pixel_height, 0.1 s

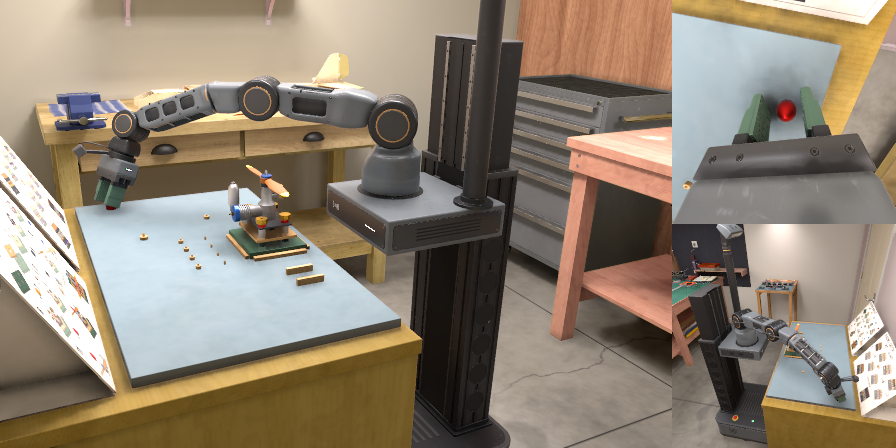R -550 507 1525, -30 91 -30, -72 0 70, 40. Base. Camera 550, 1 34 94, 100 -2 0

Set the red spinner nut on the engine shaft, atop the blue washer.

R107200038500500500500 B500500500
